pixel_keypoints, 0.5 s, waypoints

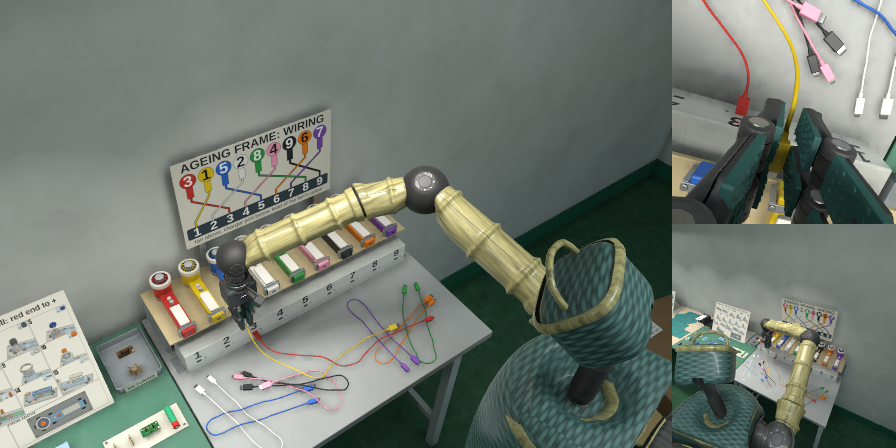R -247 248 1592, -2 72 69, -82 38 -42, 12. Camera 1464, 2 -73 -68

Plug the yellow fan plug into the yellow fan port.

R391612516399651513392657517
